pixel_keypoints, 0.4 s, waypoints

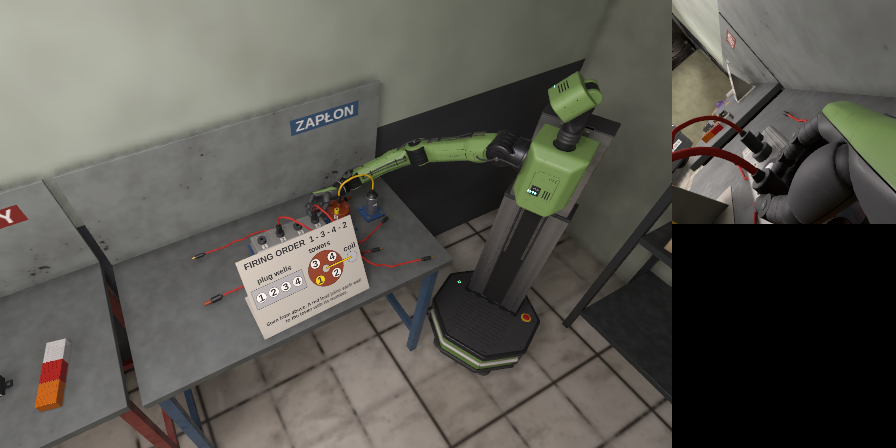R -82 -40 1688, -25 88 -41, -96 -18 19, 20, tips 25 30 124, 23 66 126, 6 64 124, -10 43 56. Base. Camera 1348, -1 -67 -75

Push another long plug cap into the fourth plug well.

R486445500485486499472481501t491490500i500507500m500510501r500497509 B500500500
